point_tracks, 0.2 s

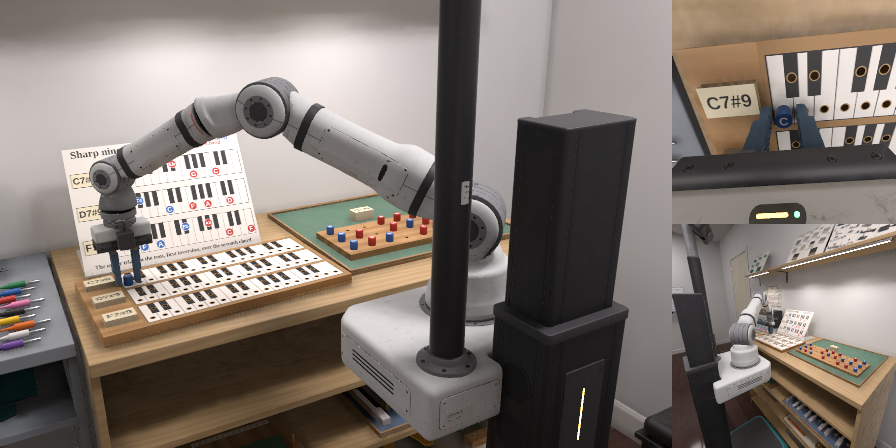R -437 113 1371, 3 95 32, 86 -19 47, 27. Base. Camera 586, -2 -94 -33
0: (119.2, 222.8, 1.332)
1: (115.5, 279.4, 1.359)
2: (138.3, 274.3, 1.382)
base: (0.000, 0.000, 0.000)

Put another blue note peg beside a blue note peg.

0: (118.5, 218.7, 1.329)
1: (114.9, 275.6, 1.357)
2: (137.7, 270.5, 1.379)
base: (0.000, 0.000, -0.001)
